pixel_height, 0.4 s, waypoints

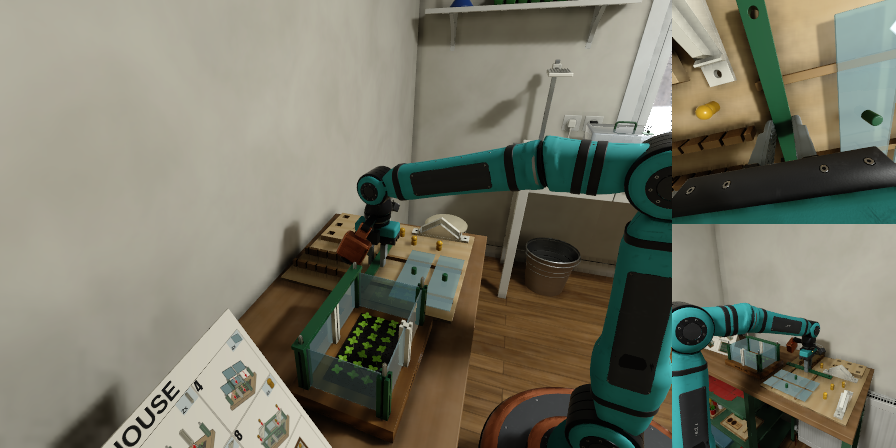R 89 587 874, 0 100 0, 91 0 -42, 23. Camera 620, -2 47 88, 100 4 0

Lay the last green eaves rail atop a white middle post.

R376251063500501500477
